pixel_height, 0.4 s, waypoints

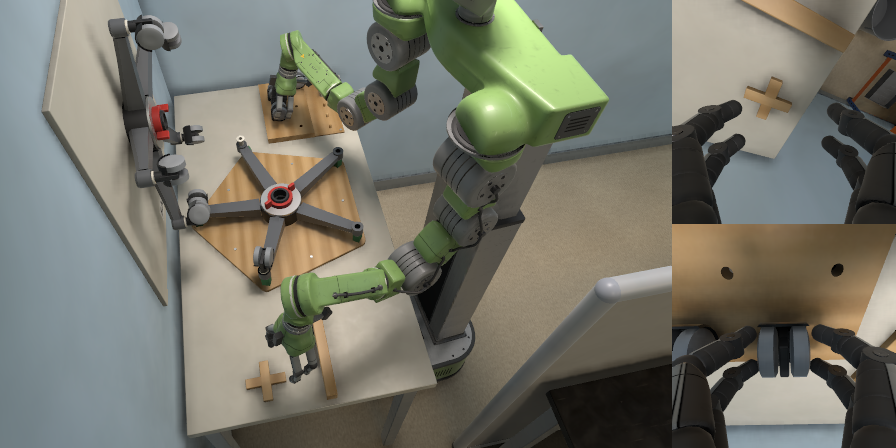R -183 1216 1311, -23 97 -5, 20 0 -98, 50, tips 19 -33 146, 18 34 147, -18 34 147, -18 -33 147. L -99 1120 408, -17 98 -11, 55 0 -83, 78, tips 18 47 146, 18 -47 147, -18 -47 146, -18 47 147. Base. Camera 1259, 1 82 57, 100 -1 0

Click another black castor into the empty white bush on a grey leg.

R279108043500500500472t500548475i500438460m500438460r500562460 L288355139500500500501t500500500i500499500m500500500r500500500 B500500500
